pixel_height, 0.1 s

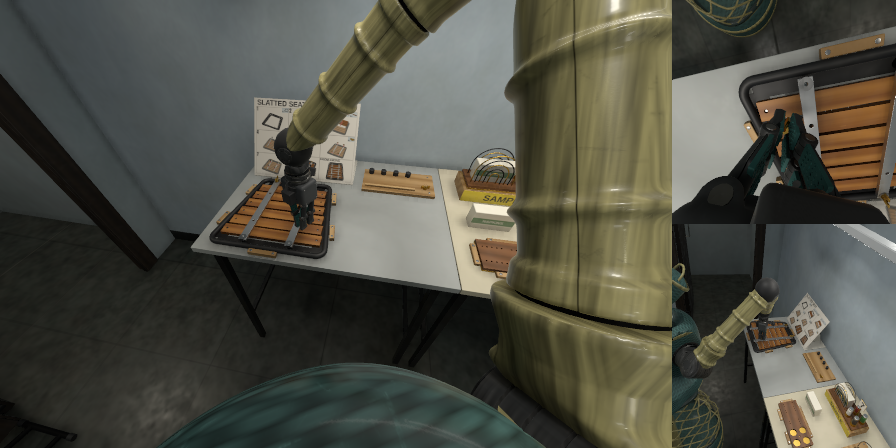R -94 501 519, 1 100 1, -78 0 63, 8. Base. Head -18 45. Camera 594, 0 71 71, 100 0 0

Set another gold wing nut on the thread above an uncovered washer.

R290228081499494501492 B500500500 E501500
